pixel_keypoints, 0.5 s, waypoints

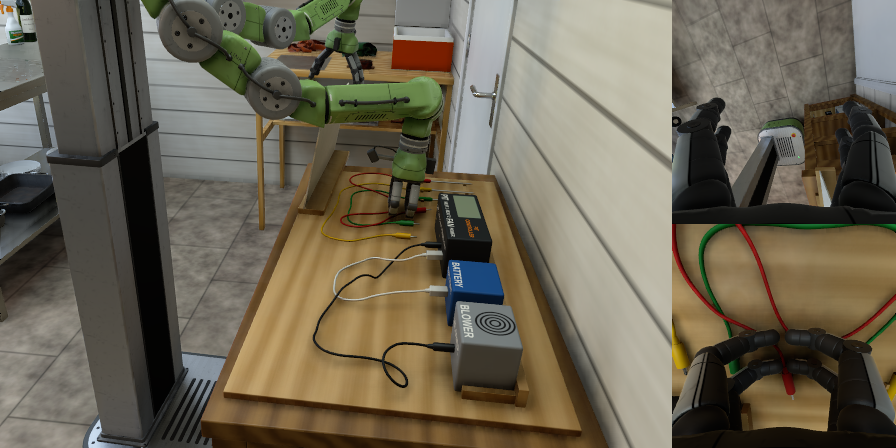R 138 -22 1243, -13 89 44, 7 -44 90, 4, tips 18 -11 130, 18 9 129, -18 10 130, -18 -9 129. L 1 -436 1722, -15 81 57, 91 34 -25, 126, tips 18 74 147, 18 -74 147, -18 -74 147, -18 74 147. Base. Camera 535, 3 -90 -44

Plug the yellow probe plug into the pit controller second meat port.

R572407500562489495562478505t500494500i500509501m500508501r500492501 B500500500
